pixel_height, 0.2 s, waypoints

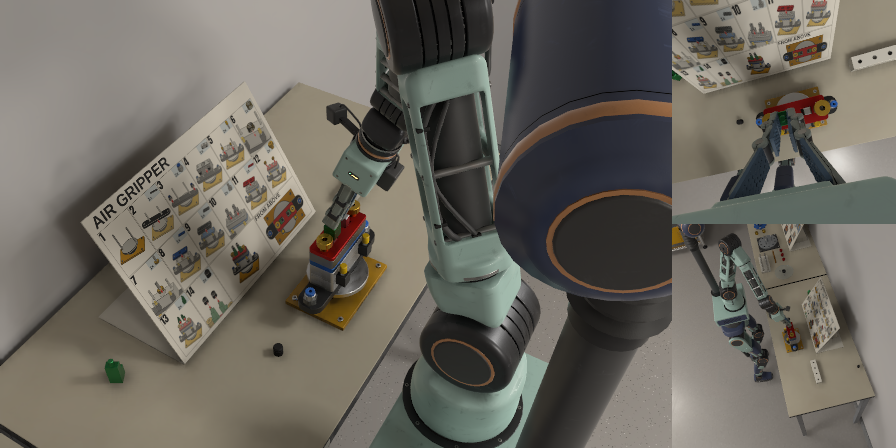R 13 847 843, -30 94 17, 50 0 87, 12. Base. Camera 1054, 1 72 69, 100 -1 0

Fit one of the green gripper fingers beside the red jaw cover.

R336214203500500500495 B500500500
